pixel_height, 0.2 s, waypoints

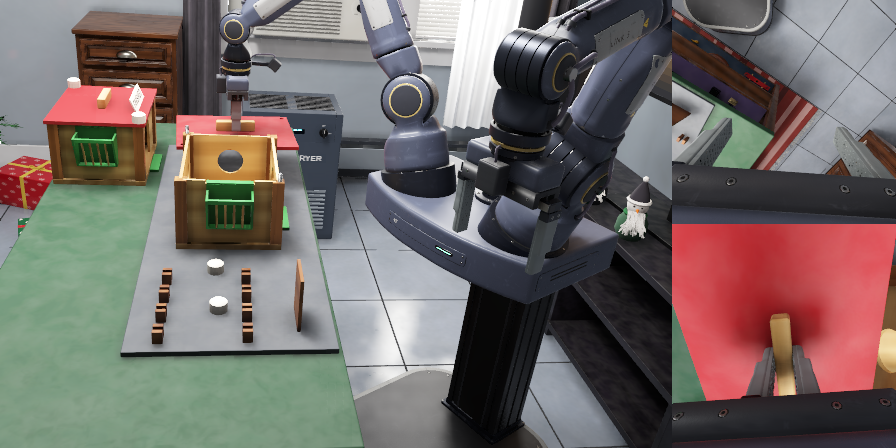R -191 530 1513, 0 100 0, 20 0 -98, 18. L 234 386 741, 0 100 0, 60 0 -80, 110. Base. Camera 660, 4 45 89, 100 -8 0

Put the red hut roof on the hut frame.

R235101183500500500483 L495241274500500500500 B500500500
